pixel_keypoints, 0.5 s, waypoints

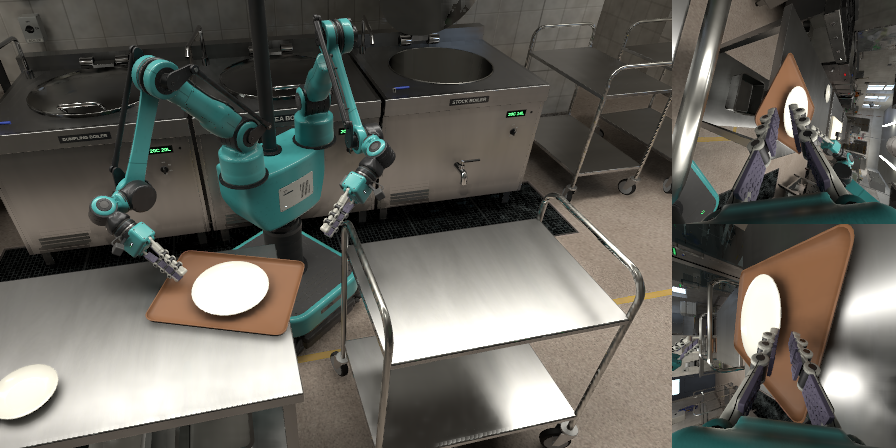R -432 131 1323, 75 65 9, -57 58 58, 17. L -18 10 1323, -56 81 -16, -32 -39 -86, 17. Camera 1699, 0 -79 -61

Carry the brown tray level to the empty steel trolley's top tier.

R302512479329568485319574481 L499474487473528507484536496
